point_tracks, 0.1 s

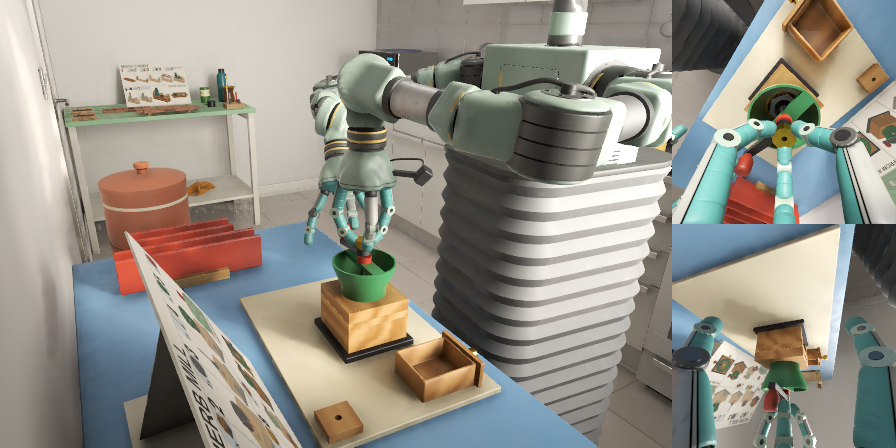R 21 16 957, 9 97 -21, 92 -16 -36, 142, tips 0 -82 147, 71 41 147, -71 41 147. L 47 24 794, 1 93 36, 13 36 -93, 21, tips 0 17 146, 15 -10 146, -17 -9 146. Base. Camera 513, 0 -93 -38
0: (339.9, 172.8, 0.983)
1: (308.1, 237.5, 0.986)
2: (385.3, 224.5, 0.929)
3: (0.000, -0.082, 0.147)
4: (0.071, 0.041, 0.147)
5: (-0.071, 0.041, 0.147)
10: (365.2, 165.6, 0.750)
11: (366.6, 242.7, 0.775)
12: (362.0, 233.1, 0.813)
13: (0.000, 0.017, 0.146)
14: (0.015, -0.010, 0.146)
15: (-0.017, -0.009, 0.146)
base: (0.000, 0.000, 0.000)

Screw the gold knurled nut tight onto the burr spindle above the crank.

0: (339.7, 172.9, 0.983)
1: (308.0, 237.7, 0.986)
2: (385.1, 224.7, 0.928)
10: (365.2, 166.5, 0.750)
11: (359.6, 241.4, 0.783)
12: (367.3, 236.2, 0.804)
13: (0.000, 0.003, 0.138)
14: (-0.003, 0.001, 0.136)
15: (0.002, 0.002, 0.134)
